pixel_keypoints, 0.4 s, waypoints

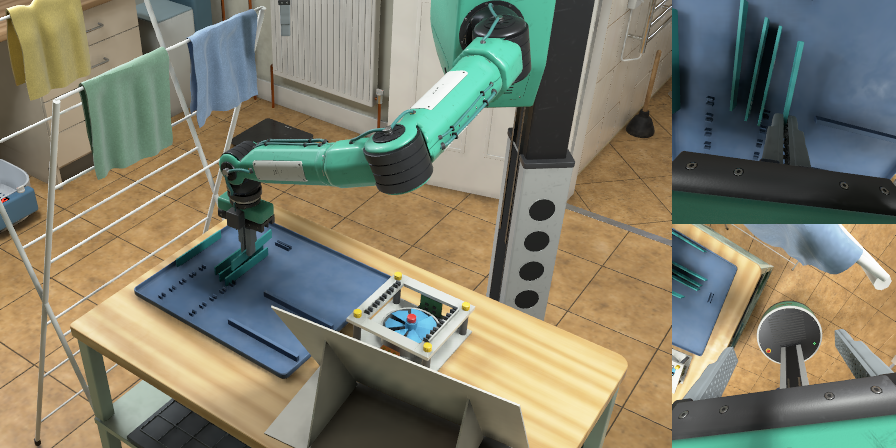R -114 -460 1900, 0 82 58, -6 -58 81, 110. L -185 51 1774, -1 82 57, 85 31 -43, 3. Base. Camera 2018, 1 -82 -58

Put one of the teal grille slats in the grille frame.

R447128500449212500448179500 L440469469446543472439541468 B500500500
